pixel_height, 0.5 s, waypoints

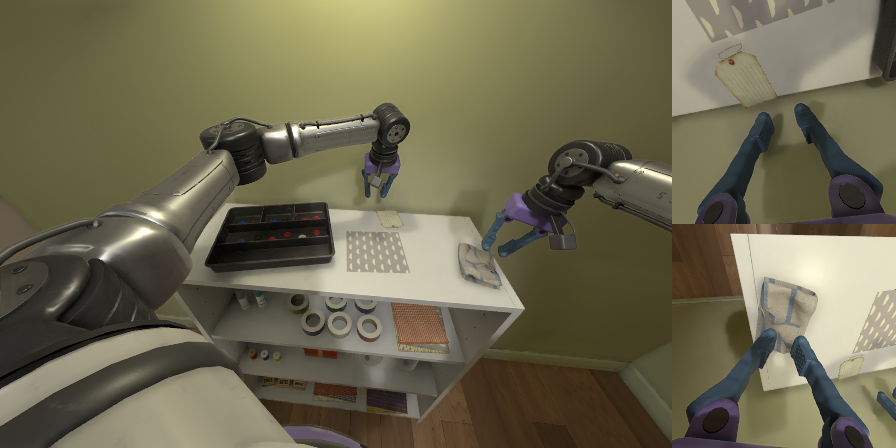R 354 348 365, -17 97 14, -91 -21 35, 20. L 117 335 582, 0 96 29, -100 0 3, 28. Camera 423, 0 62 79, 100 0 0

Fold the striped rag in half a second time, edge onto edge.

R494244078497500493500
